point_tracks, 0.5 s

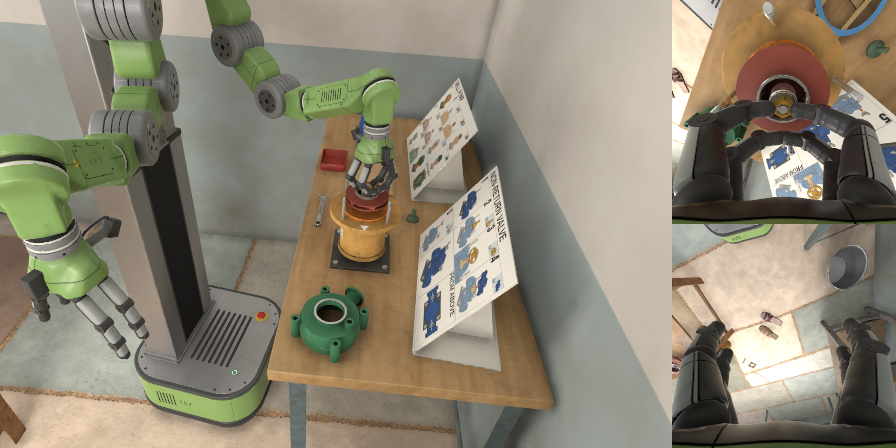R -354 143 649, -5 78 62, 92 28 -28, 126, tips 18 -74 147, 18 74 147, -18 74 147, -18 -74 147. L 90 -81 1111, -1 82 58, 86 -29 43, 13, tips 17 13 130, 18 -16 130, -18 -5 130, -18 5 130. Base. Camera 836, 5 -78 -62
0: (63.5, 261.3, 0.574)
1: (53.2, 304.8, 0.669)
2: (130.6, 339.4, 0.629)
3: (0.018, -0.074, 0.147)
4: (0.018, 0.074, 0.147)
5: (-0.018, 0.074, 0.147)
6: (-0.018, -0.074, 0.147)
10: (374.4, 145.8, 1.042)
11: (376.8, 188.5, 1.118)
12: (365.7, 191.9, 1.104)
13: (0.017, 0.013, 0.130)
14: (0.018, -0.016, 0.130)
15: (-0.018, -0.005, 0.130)
16: (-0.018, 0.005, 0.130)
base: (0.000, 0.000, 0.000)

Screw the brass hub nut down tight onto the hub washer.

0: (63.7, 261.5, 0.574)
1: (53.4, 305.0, 0.669)
2: (130.8, 339.6, 0.628)
10: (370.2, 146.6, 1.041)
11: (368.7, 191.9, 1.107)
12: (360.9, 190.2, 1.112)
13: (0.018, -0.005, 0.117)
14: (0.018, 0.011, 0.111)
15: (-0.018, 0.020, 0.110)
16: (-0.018, -0.020, 0.109)
